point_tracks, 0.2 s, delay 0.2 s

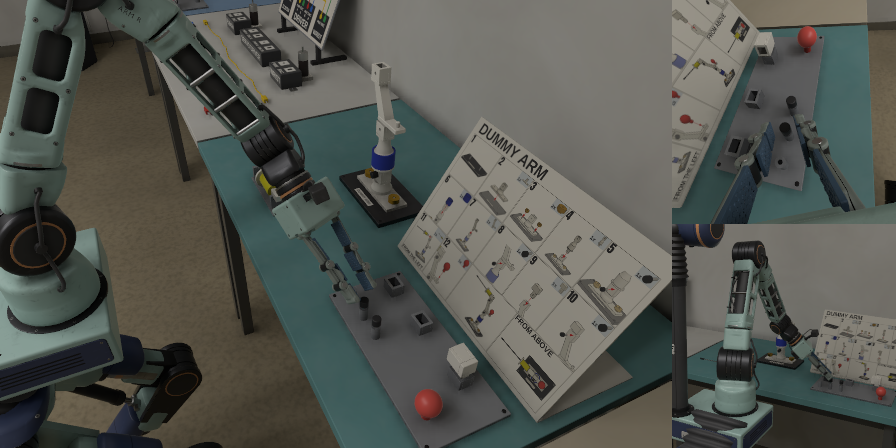R 35 102 877, 52 85 9, -67 47 -57, 30. Base. Camera 716, 0 -77 -64
0: (317.9, 223.5, 0.867)
1: (365.0, 275.9, 0.892)
2: (345.7, 292.1, 0.863)
base: (0.000, 0.000, 0.000)

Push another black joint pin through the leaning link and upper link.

0: (323.4, 232.3, 0.868)
1: (370.3, 284.3, 0.893)
2: (351.3, 300.7, 0.865)
